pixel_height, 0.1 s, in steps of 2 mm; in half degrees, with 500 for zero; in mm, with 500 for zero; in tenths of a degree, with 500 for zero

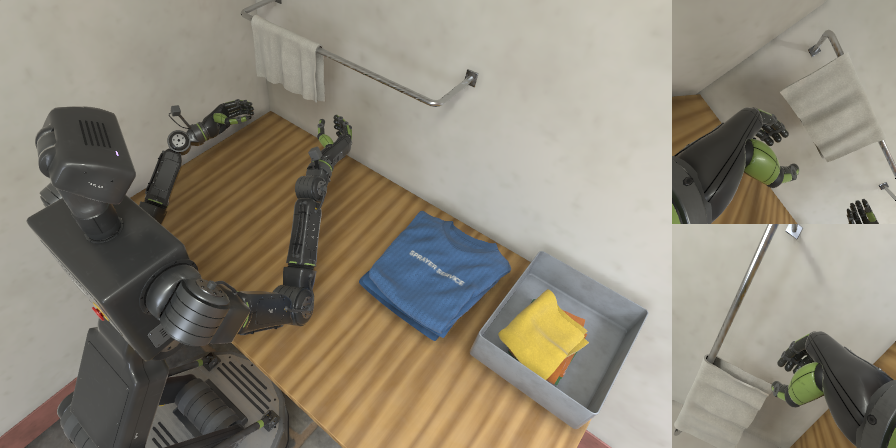R -18 782 1029, -28 -16 95, 96 -1 28, 24, tips 15 27 124, 21 66 125, 4 67 125, -12 67 122, -28 69 110. L -275 850 1167, 99 -15 -6, -6 0 -100, 45, tips 15 -17 124, 21 -77 125, 4 -77 125, -12 -78 121, -28 -79 109. Base. Camera 1924, 0 76 65, 100 0 0

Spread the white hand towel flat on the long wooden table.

R329121571500500500501t500500500i500500500r500500500l500500500 L246111537500500500501t500500500i500500500m500500500r500500500l500500500 B501522500
